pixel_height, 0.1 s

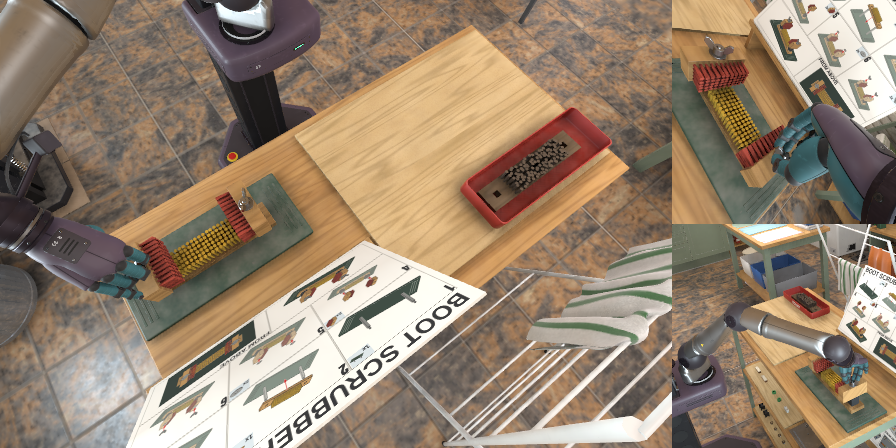R -321 522 111, 1 100 0, 91 0 -42, 9, tips 16 30 122, 21 52 124, 4 56 124, -12 53 122, -28 89 109. Base. Camera 660, 1 95 32, 100 -1 0

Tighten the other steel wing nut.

R134259139500500500491t503526489i498480491m501487495r500497500l501498501 B500500500
